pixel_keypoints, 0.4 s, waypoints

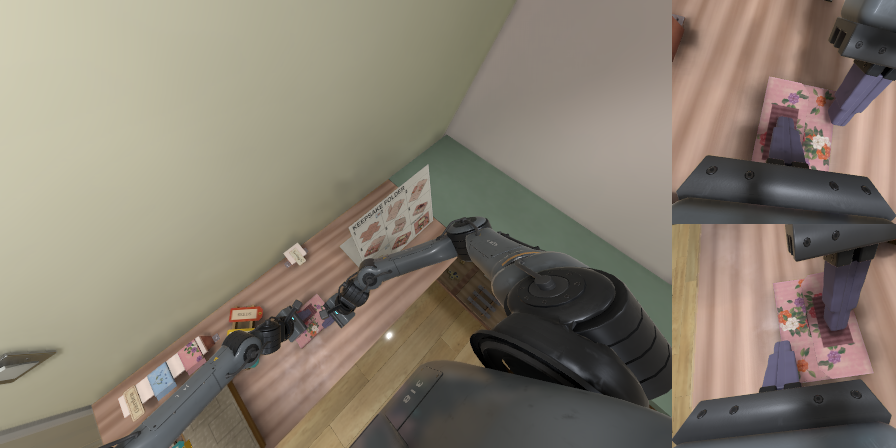R -33 357 806, -45 70 55, -66 -68 33, 0. L -109 329 817, 39 6 92, 67 67 -33, 0. Base. Camera 922, 0 -44 -90

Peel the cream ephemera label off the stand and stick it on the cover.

R505622507493651507489644507 L450644463473630468461614478 B500500500
